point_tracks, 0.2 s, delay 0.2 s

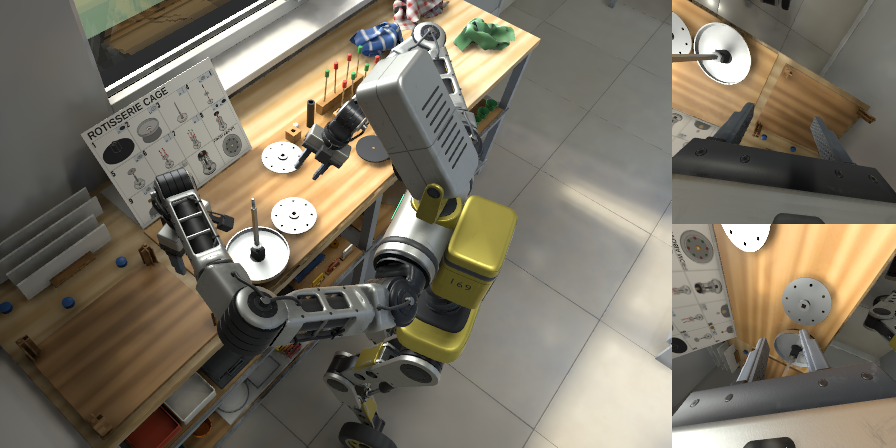R -73 -141 1420, -53 53 66, 83 49 27, 44. L -294 58 1130, -7 58 81, -42 72 -55, 80. Base. Camera 1276, 7 -58 -81
0: (331.1, 139.3, 1.340)
1: (296.2, 162.0, 1.412)
2: (316.9, 174.8, 1.429)
10: (182.7, 217.0, 1.033)
11: (178.0, 270.0, 1.103)
12: (205.4, 233.5, 1.158)
base: (0.000, 0.000, 0.000)

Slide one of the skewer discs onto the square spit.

0: (331.4, 123.5, 1.432)
1: (296.3, 143.1, 1.499)
2: (310.5, 161.2, 1.494)
10: (182.7, 217.2, 1.033)
11: (178.0, 270.2, 1.103)
12: (205.3, 233.6, 1.158)
